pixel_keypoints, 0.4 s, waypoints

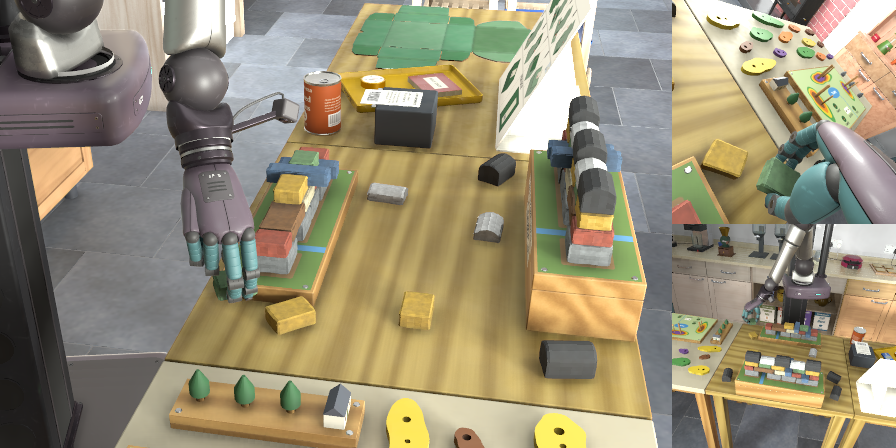R -116 66 1014, 0 87 49, 30 47 -83, 30, tips 15 22 124, 24 67 125, 6 68 125, -10 40 59, -21 39 54. Base. Camera 627, 0 -87 -49

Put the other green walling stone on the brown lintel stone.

R409384525406512515422529532t503531489i498483495m500485494r499502496l500501499
